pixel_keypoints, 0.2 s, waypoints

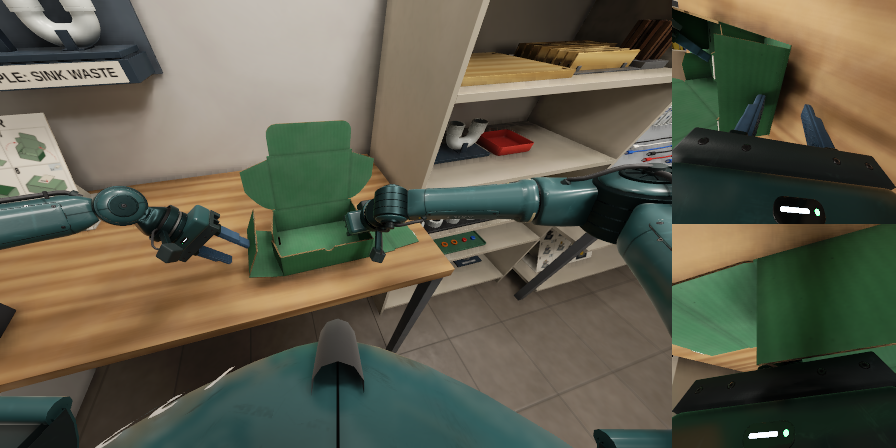R 58 13 608, -21 23 95, -95 18 -25, 3. L -229 61 507, 57 43 70, -75 61 24, 52. Base. Head 0 45. Camera 460, 0 -71 -71

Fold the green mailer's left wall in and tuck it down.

R534494512522509509517510513 L352499502396547504420513493 B500500500
